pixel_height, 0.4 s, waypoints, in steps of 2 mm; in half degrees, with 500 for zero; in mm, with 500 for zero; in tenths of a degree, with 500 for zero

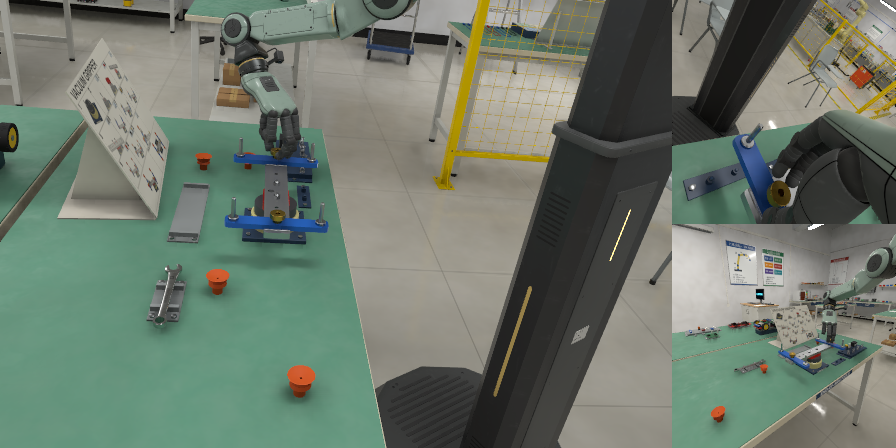R -75 510 1249, 3 100 -4, 65 -5 -76, 34, tips 19 30 149, 31 82 150, 9 83 150, -13 49 80. Base. Camera 1432, 6 48 87, 99 -11 0

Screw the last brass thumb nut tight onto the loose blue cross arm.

R276147461500500500485t500509500i500490500m500492500r500500499 B500500499
